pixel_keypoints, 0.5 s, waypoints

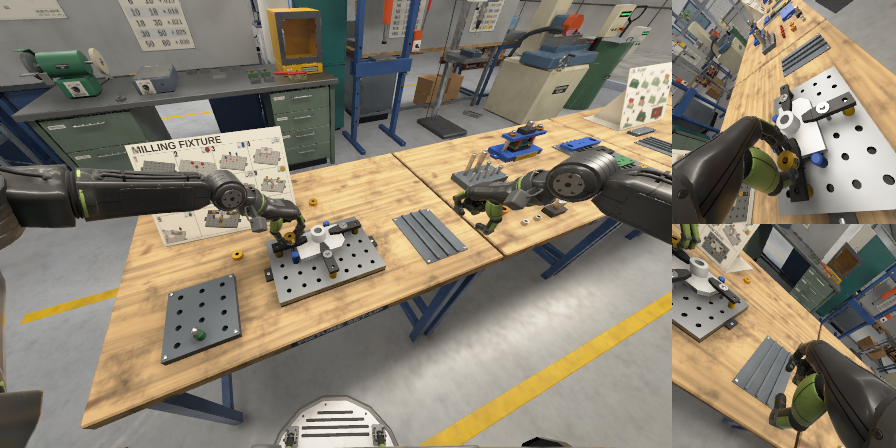R 323 -4 564, 0 69 72, -43 -65 62, 21, tips 16 21 106, 17 72 108, 6 44 74, -10 40 66, -21 39 60. L -126 34 631, -1 70 72, -80 43 -42, 25, tips 16 -27 124, 23 -66 125, 6 -67 126, -10 -41 57, -22 -42 51. Base. Head -1 46. Camera 570, 0 -69 -72

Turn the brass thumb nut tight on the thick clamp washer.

R655436501635502505625489497t500500501m500500500l500500500 L445468501447516518457519484t499488497i500505499m500507498r500498499l500500499 B500500500
